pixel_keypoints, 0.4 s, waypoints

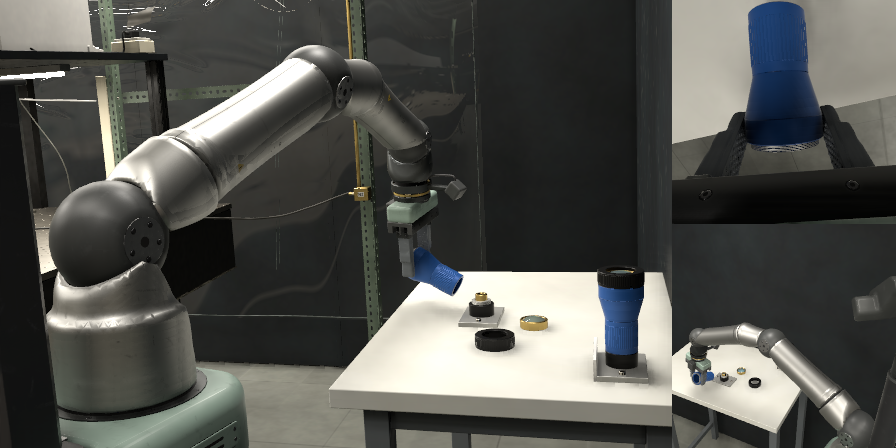R 143 70 1516, 9 95 31, -50 31 -81, 57. Base. Camera 410, -7 -98 -16

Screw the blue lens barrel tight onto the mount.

R623455450615532466590548479 B500500500
